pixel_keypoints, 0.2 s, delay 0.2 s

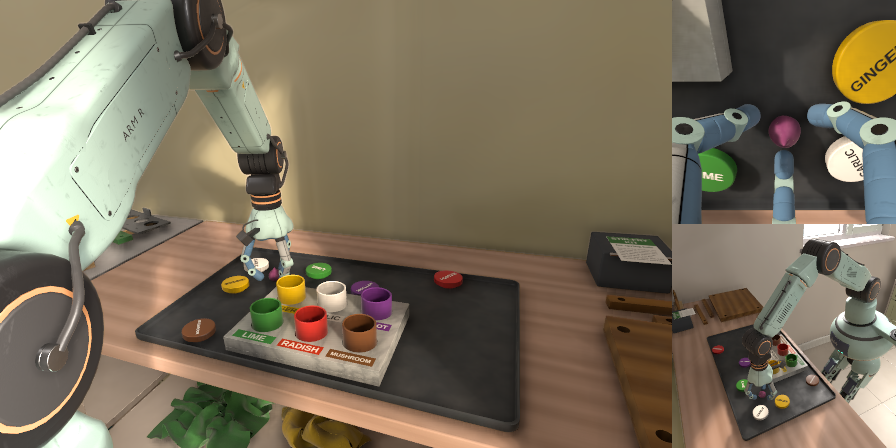R -130 103 892, 5 93 35, -61 -25 75, 46, tips 0 -31 146, 27 15 146, -27 16 147. Base. Camera 1267, -5 -94 -35

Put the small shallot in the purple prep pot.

R432492500445578504432564496t500505500i496498500m505497500 B500500500
